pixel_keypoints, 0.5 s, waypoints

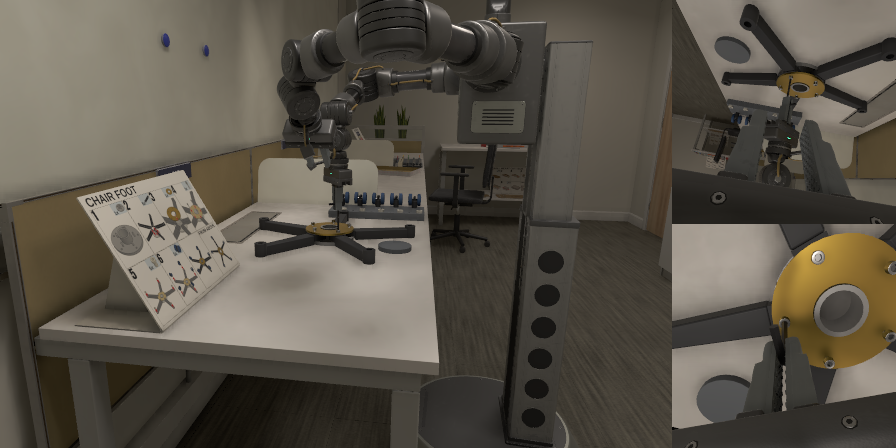R 4 -57 1518, -1 97 23, -46 -21 86, 5. L -41 -149 1137, 17 52 83, -97 -5 23, 30. Base. Camera 429, 0 -97 -24

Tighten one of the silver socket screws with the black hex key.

R501417503498473506502472499 L471353500 B500500500
